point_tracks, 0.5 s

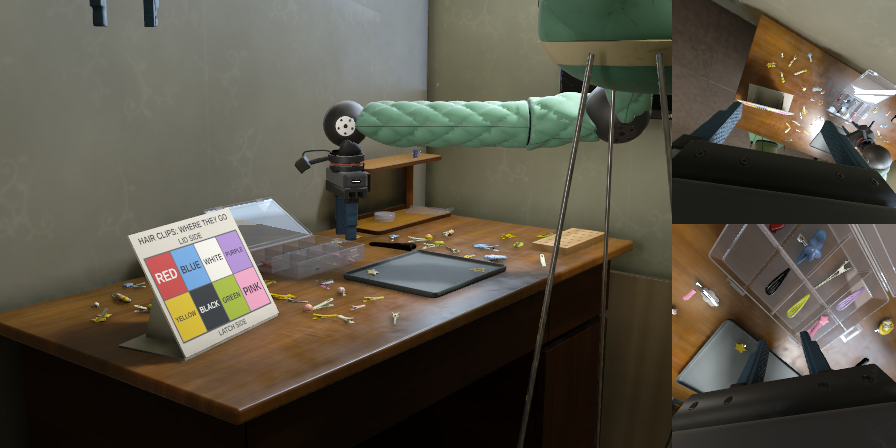R 20 14 1789, 0 98 21, -33 -20 92, 44. L -327 -319 1435, 0 98 20, 46 -18 87, 110. Base. Camera 450, 0 -98 -20
0: (345.2, 168.9, 1.764)
1: (350.7, 233.6, 1.760)
2: (339.6, 226.7, 1.819)
10: (121.3, -62.4, 1.410)
11: (151.5, 18.4, 1.491)
12: (96.9, 17.4, 1.378)
base: (0.000, 0.000, 0.000)

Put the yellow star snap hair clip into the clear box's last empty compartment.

0: (409.5, 175.1, 1.741)
1: (408.6, 240.8, 1.734)
2: (408.4, 233.5, 1.797)
10: (120.8, -62.0, 1.411)
11: (151.2, 18.8, 1.491)
12: (96.5, 17.8, 1.378)
